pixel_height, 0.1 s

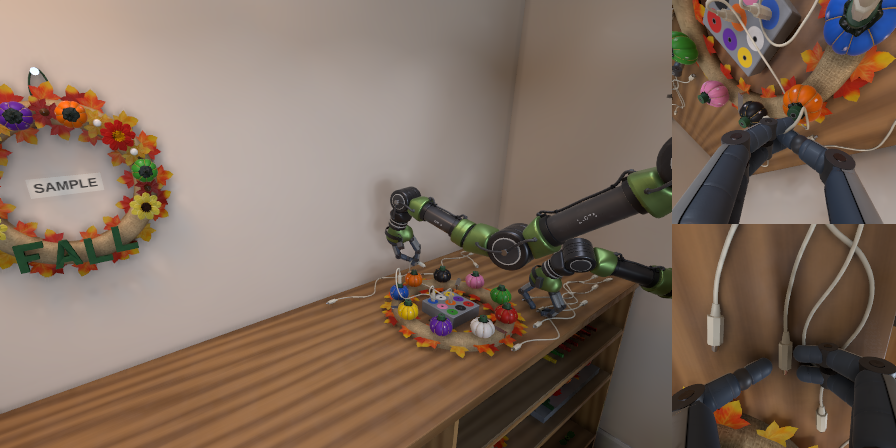R 623 629 967, -2 100 3, 56 3 -83, 21, tips 0 -20 129, 12 17 130, -12 19 130. L 251 503 1108, 46 88 10, -87 42 27, 0, tips 0 1 142, 12 3 144, -12 -1 145. Base. Camera 630, -1 31 95, 100 3 0

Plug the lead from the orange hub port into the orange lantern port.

R538311000500500500501t500500500i500504503m500501500 L412259127500500500500t500492496i500505498m500509496 B500500500
